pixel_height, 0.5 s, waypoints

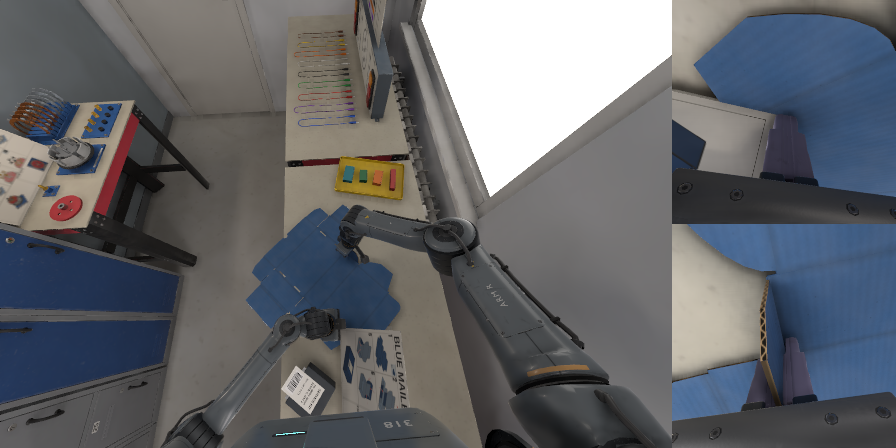R 43 903 254, -6 100 -4, -68 -7 -73, 7. L 19 895 -23, 38 93 -3, -4 5 100, 0. Base. Head -4 67. Camera 924, 0 92 39, 100 0 0

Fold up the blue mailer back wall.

R346251023499500499493 L340324029500500500501
